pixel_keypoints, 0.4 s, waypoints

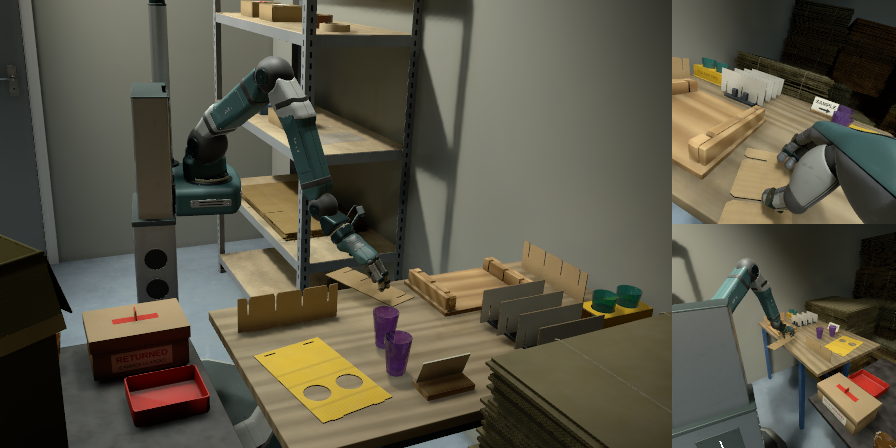R 109 145 1735, 40 82 40, 41 23 -88, 40, tips 15 19 125, 21 75 126, 4 74 125. Base. Camera 760, 4 -94 -34

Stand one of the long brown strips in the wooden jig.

R524531502537584500546593504t500500500i500500500m500501500 B500500500
